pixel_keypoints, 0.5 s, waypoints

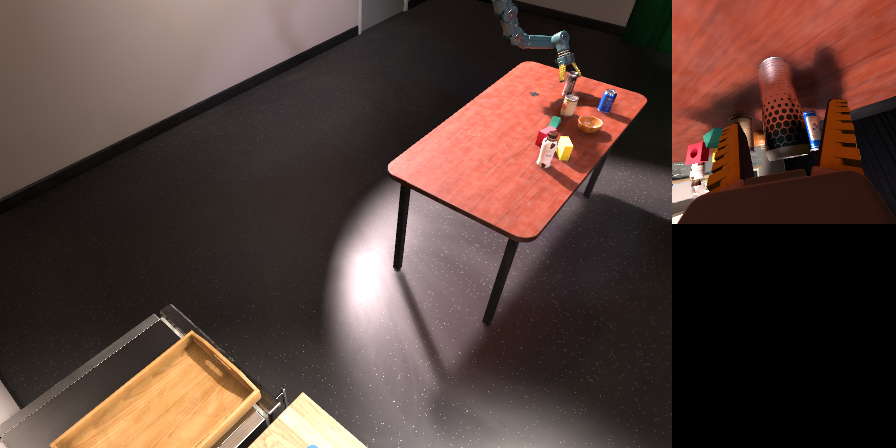R 1324 -815 2760, 29 95 11, 90 -31 31, 92. Base. Camera 1437, -2 -72 -69

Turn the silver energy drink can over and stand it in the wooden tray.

R728258501725293501740285501 B500500500
